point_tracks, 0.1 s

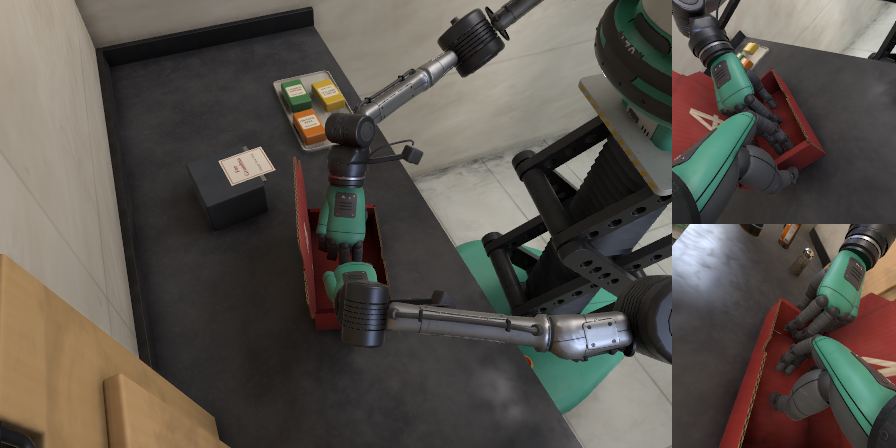R 26 56 874, -1 62 78, -9 78 -62, 31, tips 15 25 124, 24 69 126, 6 73 126, -10 40 66, -22 39 60. L 39 136 793, 0 61 80, 9 79 -60, 24, tips 15 -27 125, 24 -64 126, 6 -67 125, -10 -40 66, -22 -39 60. Base. Camera 743, 0 -61 -79
0: (352.3, 211.0, 0.781)
1: (351.0, 243.7, 0.890)
2: (348.8, 267.7, 0.858)
3: (0.015, 0.025, 0.124)
4: (0.024, 0.069, 0.126)
5: (0.006, 0.073, 0.126)
6: (-0.010, 0.040, 0.066)
7: (-0.022, 0.039, 0.060)
10: (362.9, 268.6, 0.698)
11: (361.3, 321.8, 0.780)
12: (358.0, 297.0, 0.807)
13: (0.015, -0.027, 0.125)
14: (0.024, -0.064, 0.126)
15: (0.006, -0.067, 0.125)
16: (-0.010, -0.040, 0.066)
17: (-0.022, -0.039, 0.060)
base: (0.000, 0.000, 0.000)

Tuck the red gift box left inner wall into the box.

0: (351.7, 215.6, 0.790)
1: (351.3, 245.0, 0.902)
2: (348.9, 272.5, 0.866)
3: (0.016, 0.022, 0.124)
4: (0.024, 0.070, 0.126)
5: (0.006, 0.082, 0.128)
7: (-0.021, 0.039, 0.060)
10: (362.3, 272.2, 0.695)
11: (360.0, 319.7, 0.783)
12: (358.1, 306.0, 0.797)
13: (0.016, -0.047, 0.119)
14: (0.023, -0.058, 0.123)
15: (0.006, -0.059, 0.122)
16: (-0.010, -0.040, 0.063)
17: (-0.021, -0.039, 0.058)
base: (0.000, 0.000, 0.001)
